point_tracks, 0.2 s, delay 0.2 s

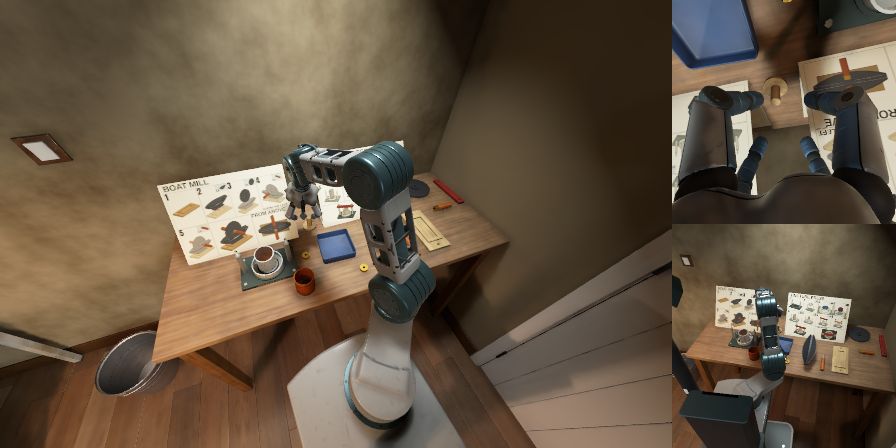R -123 -61 850, -9 39 92, -78 -60 18, 78, tips 0 -48 157, 48 0 157, 0 49 158, -48 0 158. Base. Camera 715, 0 -70 -72
0: (301.1, 190.5, 0.740)
1: (312.4, 214.7, 0.841)
2: (292.9, 199.5, 0.858)
3: (0.000, -0.048, 0.157)
4: (0.048, 0.000, 0.157)
5: (0.000, 0.049, 0.158)
6: (-0.048, 0.000, 0.158)
base: (0.000, 0.000, 0.000)

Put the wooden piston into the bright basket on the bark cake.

0: (306.4, 198.1, 0.788)
1: (318.0, 219.2, 0.890)
2: (299.9, 204.5, 0.910)
3: (0.000, -0.049, 0.157)
4: (0.049, 0.000, 0.157)
6: (-0.049, 0.000, 0.158)
